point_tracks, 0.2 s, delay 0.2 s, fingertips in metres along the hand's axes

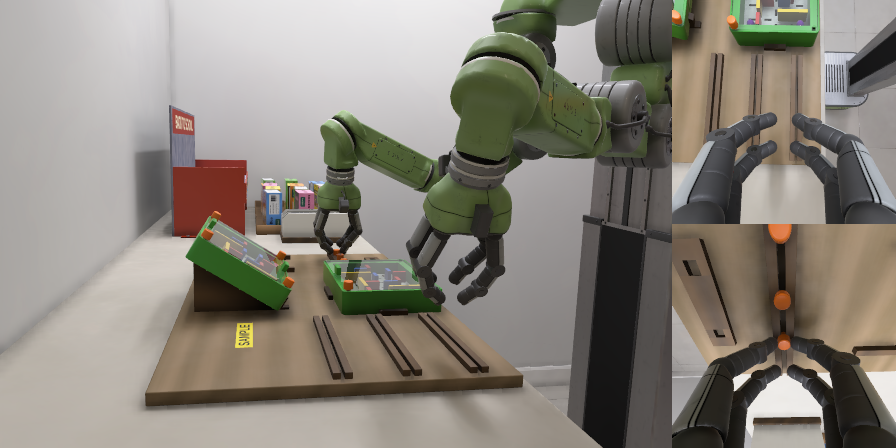R 0 46 1225, -6 92 39, -99 0 -15, 13, tips 18 -14 147, 18 15 147, -18 11 146, -18 -11 146. L 137 74 672, -8 83 54, 99 0 15, 16, tips 18 16 146, 18 -16 146, -18 -16 146, -18 15 147. Base. Camera 277, 2 -99 -15
0: (338.1, 193.0, 1.178)
1: (342.1, 243.6, 1.227)
2: (327.7, 243.8, 1.222)
3 thumb: (0.018, -0.014, 0.147)
4 index: (0.018, 0.015, 0.147)
5 middle: (-0.018, 0.011, 0.146)
6 ring: (-0.018, -0.011, 0.146)
10: (468.2, 199.0, 0.606)
11: (460.8, 283.1, 0.675)
12: (432.9, 283.5, 0.669)
13 thumb: (0.018, 0.016, 0.146)
14 index: (0.018, -0.016, 0.146)
15 middle: (-0.018, -0.016, 0.146)
16 ring: (-0.018, 0.015, 0.147)
base: (0.000, 0.000, 0.000)

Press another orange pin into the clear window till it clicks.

0: (338.2, 193.0, 1.178)
1: (341.6, 243.6, 1.227)
2: (328.1, 243.7, 1.223)
3 thumb: (0.018, -0.012, 0.146)
4 index: (0.018, 0.013, 0.146)
5 middle: (-0.018, 0.005, 0.146)
6 ring: (-0.018, -0.005, 0.146)
10: (468.1, 198.9, 0.606)
11: (460.7, 283.1, 0.674)
12: (432.9, 283.5, 0.669)
16 ring: (-0.018, 0.015, 0.146)
